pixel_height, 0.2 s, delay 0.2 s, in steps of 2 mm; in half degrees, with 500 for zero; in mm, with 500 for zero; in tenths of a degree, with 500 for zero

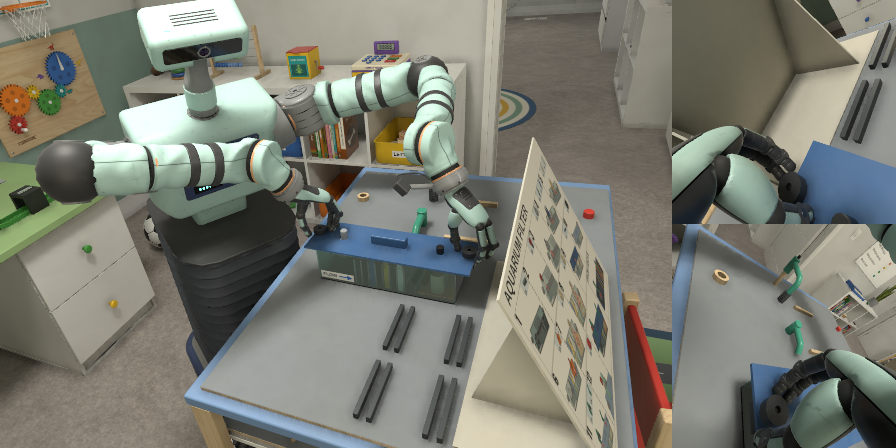R -92 507 812, -2 100 -1, 93 2 37, 33, tips 12 16 104, 20 62 106, 6 62 106. L 178 508 690, -1 100 0, -67 -1 74, 33, tips 13 -17 105, 20 -62 106, 5 -62 106. Base. Camera 1364, -6 52 85, 99 11 0

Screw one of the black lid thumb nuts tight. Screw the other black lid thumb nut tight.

R319228428502405500499t500500500i500500500m499500500 L468250428501405499501t500501500i500500500m500500500 B500500500
